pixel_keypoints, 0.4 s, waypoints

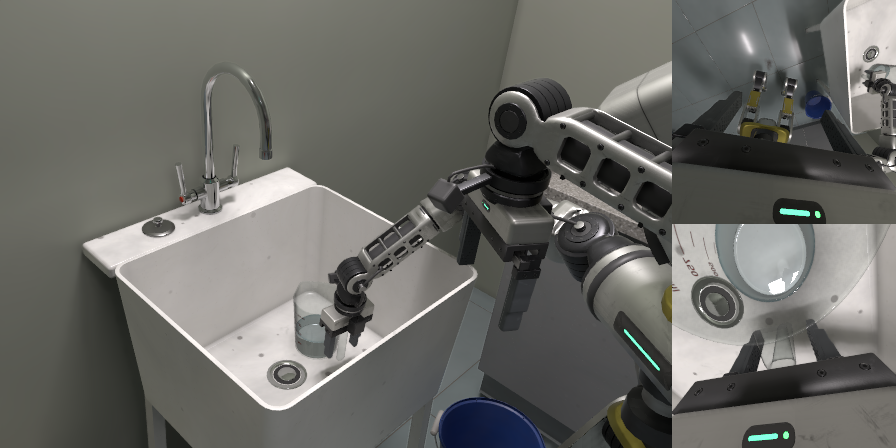R 12 274 1422, -13 80 58, 80 -26 54, 60. L 172 70 722, -7 84 53, -21 -53 82, 110. Camera 1604, 7 -85 -53

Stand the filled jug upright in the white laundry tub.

R516588472 L672453500
